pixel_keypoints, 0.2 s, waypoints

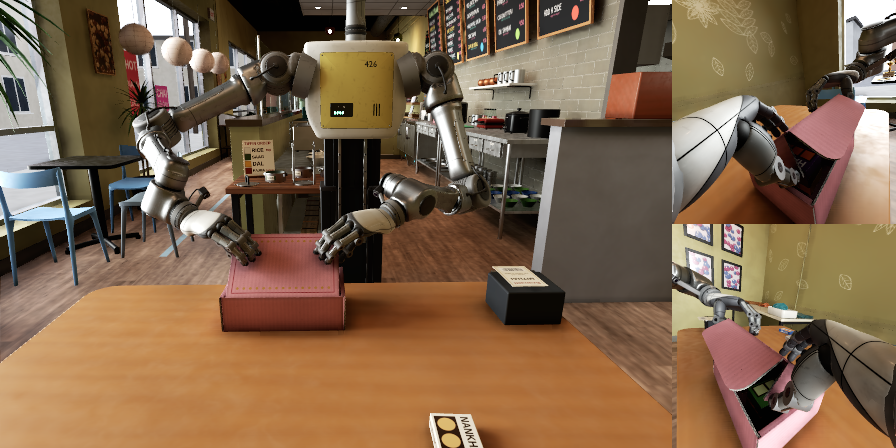R -197 68 910, 63 75 23, 53 -20 -82, 64, tips 12 11 134, 25 91 136, 7 91 135, -11 91 131. L -9 66 914, -62 76 21, 51 20 84, 64, tips 12 -11 135, 25 -91 135, 7 -91 135, -11 -91 131. Base. Camera 1193, 0 -96 -28

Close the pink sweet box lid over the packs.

R371484499403549497416542504t500501500i499499499m500500500r500500500 L533448524508515519491506528t500497499i499503500m500502500r500500500 B500500500
